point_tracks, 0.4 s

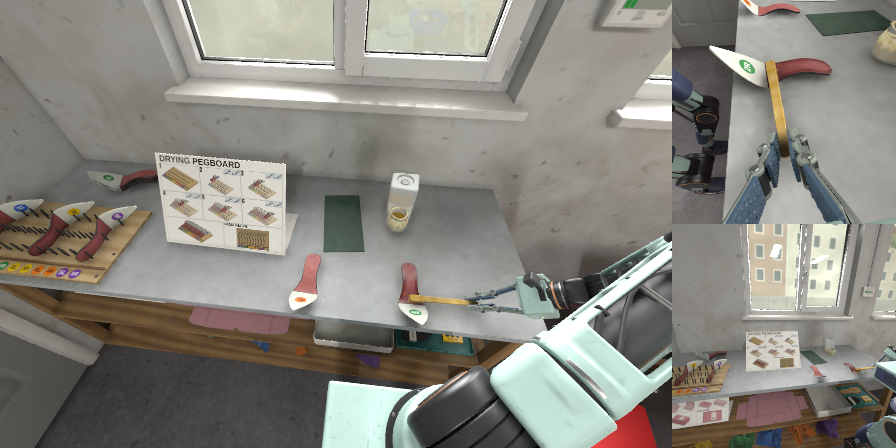R 389 222 774, -68 29 67, 8 -89 46, 13. Base. Head 6 49. Camera 763, 0 -66 -75
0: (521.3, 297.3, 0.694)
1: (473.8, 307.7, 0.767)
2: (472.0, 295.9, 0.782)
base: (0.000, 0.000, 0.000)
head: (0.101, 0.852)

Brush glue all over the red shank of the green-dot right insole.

0: (529.9, 298.3, 0.693)
1: (481.5, 308.0, 0.768)
2: (479.8, 297.5, 0.781)
head: (0.098, 0.850)
